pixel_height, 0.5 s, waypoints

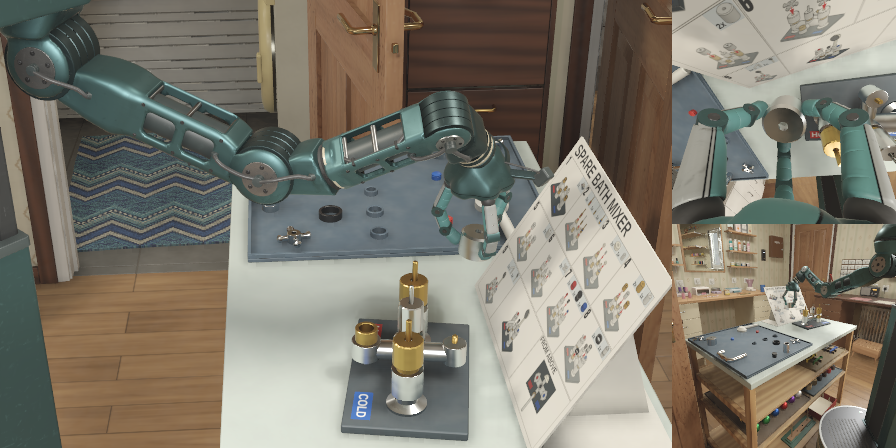R 201 800 1406, 4 99 13, -72 12 -68, 45, tips 0 -30 152, 28 16 152, -26 15 152. Base. Camera 956, 0 48 88, 100 1 0

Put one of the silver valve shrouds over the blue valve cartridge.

R428278194500490491485t500510497i488492495m513492495 B500500500
